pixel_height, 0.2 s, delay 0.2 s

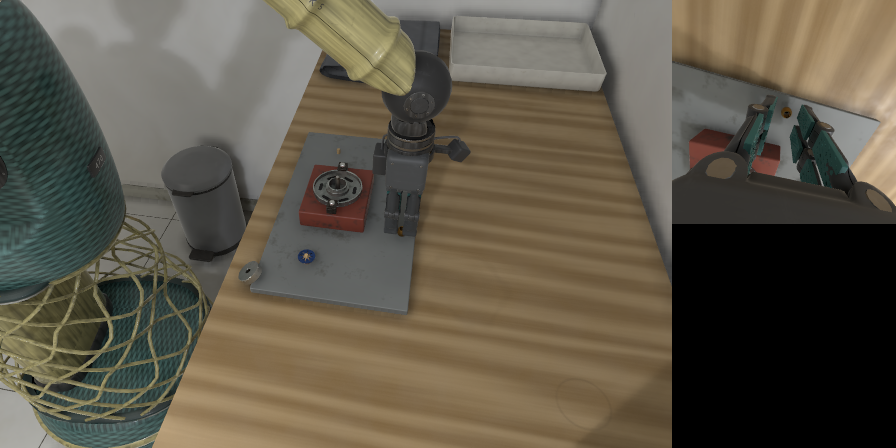R 92 548 521, 0 100 0, -20 0 -98, 30. Camera 601, -2 74 68, 100 3 0

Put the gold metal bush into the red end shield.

R402224033500500500500
